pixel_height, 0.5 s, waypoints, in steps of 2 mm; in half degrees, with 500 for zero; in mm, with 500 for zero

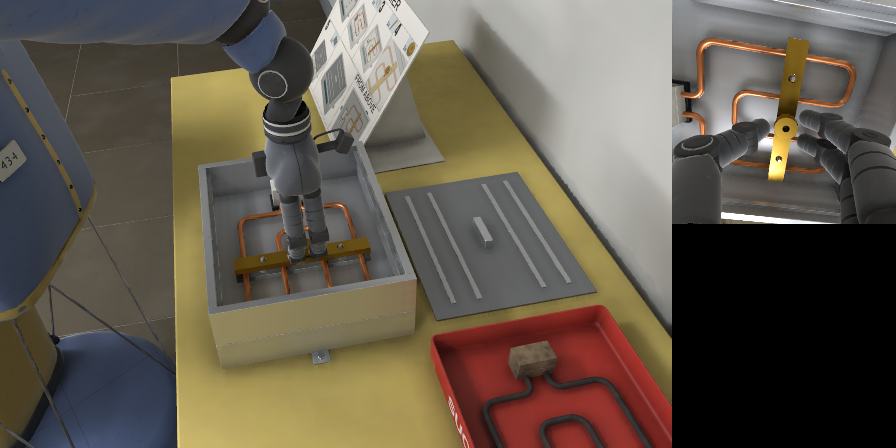R -82 652 734, 0 100 -1, 28 -1 -96, 32, tips 0 -28 177, 15 27 178, -15 27 178. Camera 1580, -3 65 76, 100 5 0

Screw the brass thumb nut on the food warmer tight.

R298239461500411500486t500508499i500494499m500496500
